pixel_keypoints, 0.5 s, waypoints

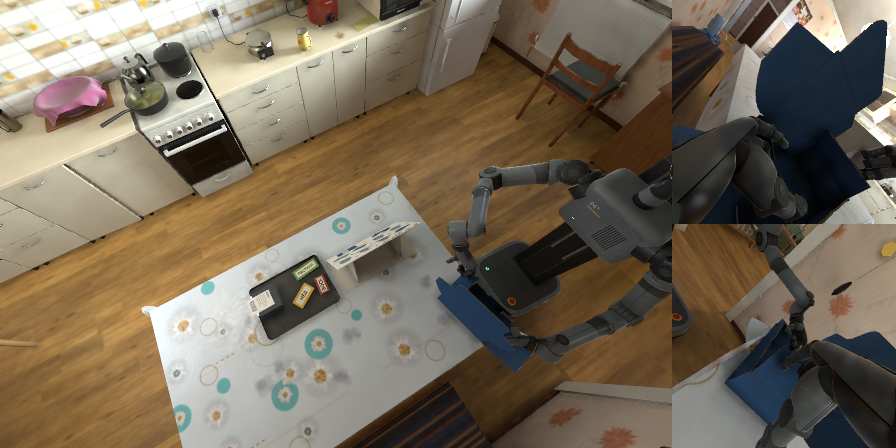R 547 206 1274, -13 63 77, 64 64 -42, 66, tips 16 -13 122, 28 95 126, 6 44 75, -13 40 67. L 680 411 1233, -43 -74 52, 87 -49 4, 48, tips 17 -3 123, 28 -90 125, 6 -44 75, -13 -40 67. Base. Camera 1403, -7 -44 -89

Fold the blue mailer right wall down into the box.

R639567502615566509631591518t500500500i500503499m500500500r500500500 L677683508661638508650648507t485497498i500500500m500500500r500500500 B500500500
